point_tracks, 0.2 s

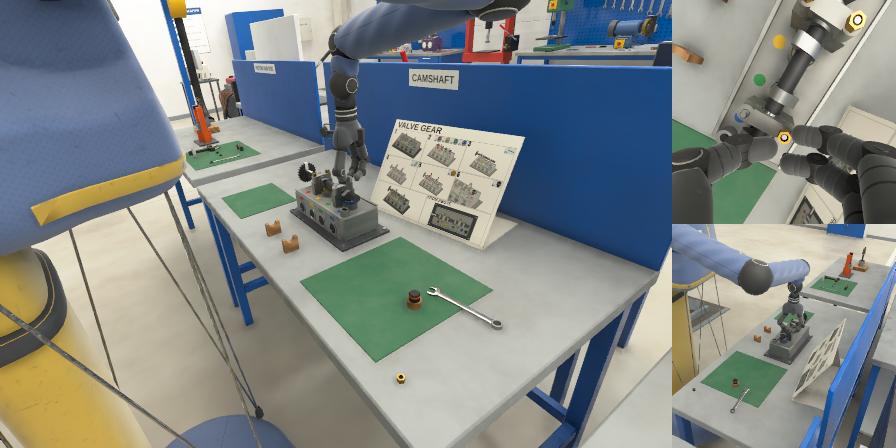R 46 -127 1046, 10 88 47, 52 -45 73, 7, tips 0 -18 159, 15 17 162, -15 7 157. Camera 539, -10 -88 -47
0: (347.4, 139.0, 0.989)
1: (348.5, 181.3, 1.036)
2: (353.0, 177.9, 1.056)
3: (0.000, -0.018, 0.159)
4: (0.015, 0.017, 0.162)
5: (-0.015, 0.007, 0.157)

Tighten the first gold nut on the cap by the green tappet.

0: (347.2, 139.0, 0.989)
1: (348.1, 181.6, 1.034)
2: (353.2, 177.7, 1.057)
3: (0.000, -0.019, 0.159)
4: (0.015, 0.018, 0.161)
5: (-0.015, 0.014, 0.158)
